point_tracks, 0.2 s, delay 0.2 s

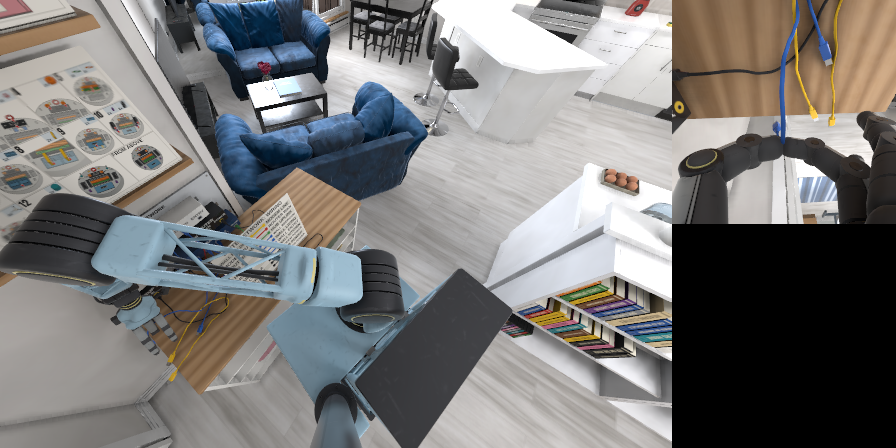R -698 389 853, -14 74 66, 77 50 -40, 0, tips 0 -12 158, 30 94 176, 0 6 160, -30 95 176. Base. Camera 1898, 0 -54 -84
0: (138.0, 309.7, 0.774)
1: (150.6, 323.3, 0.857)
2: (152.9, 326.9, 0.849)
3: (0.000, -0.012, 0.158)
4: (0.030, 0.094, 0.176)
5: (0.000, 0.006, 0.160)
6: (-0.030, 0.095, 0.176)
base: (0.000, 0.000, 0.000)

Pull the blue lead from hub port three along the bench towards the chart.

0: (141.5, 309.3, 0.768)
1: (154.1, 323.4, 0.850)
2: (156.9, 326.8, 0.843)
3: (0.000, 0.004, 0.147)
5: (0.000, -0.020, 0.141)
